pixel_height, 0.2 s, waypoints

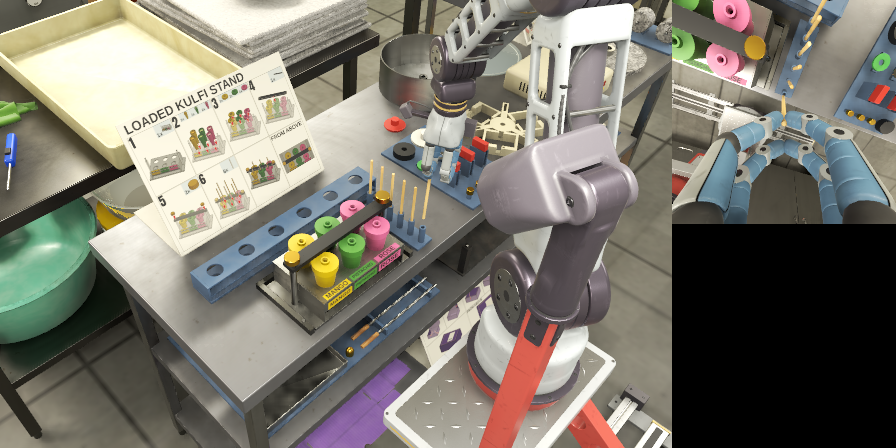R 204 784 941, 0 100 0, 39 0 92, 0, tips 19 -7 146, 18 9 146, -18 5 145, -18 -6 145. Camera 992, 0 70 71, 100 0 0

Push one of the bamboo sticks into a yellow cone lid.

R432156253500500500499t500511495i500484492m500487493r500513493
